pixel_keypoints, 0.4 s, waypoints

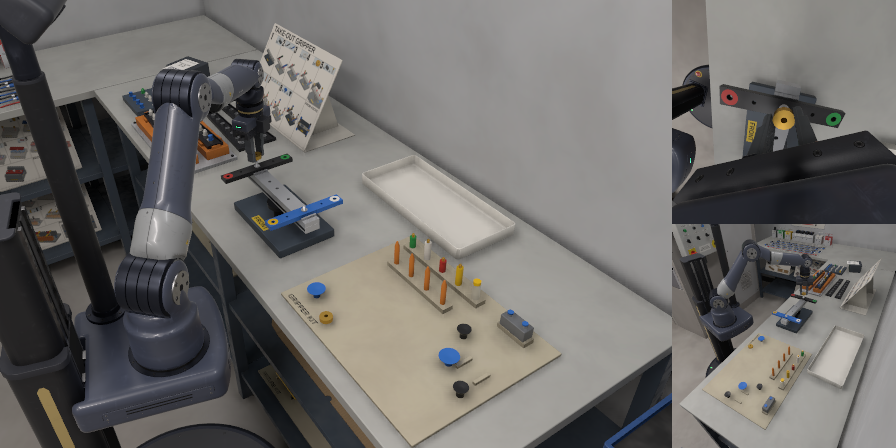R -212 -184 1655, 3 80 60, 46 -54 71, 29. Camera 972, -3 -81 -59

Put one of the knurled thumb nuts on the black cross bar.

R415337503418401508420395497
